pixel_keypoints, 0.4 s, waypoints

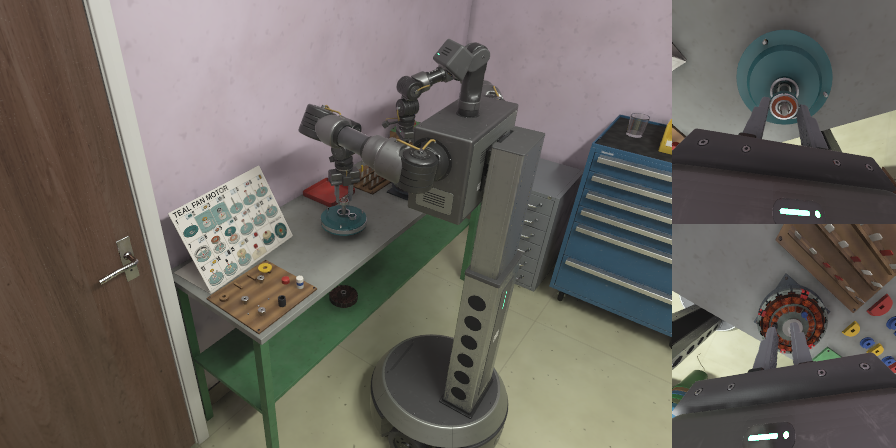R 287 -297 2153, 0 84 55, -18 -54 82, 19. L 30 -99 1954, 0 84 55, 96 -15 23, 39. Base. Camera 1121, 0 -84 -55

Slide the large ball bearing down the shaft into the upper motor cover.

R568355500 L507433512512473511500475512 B500500500
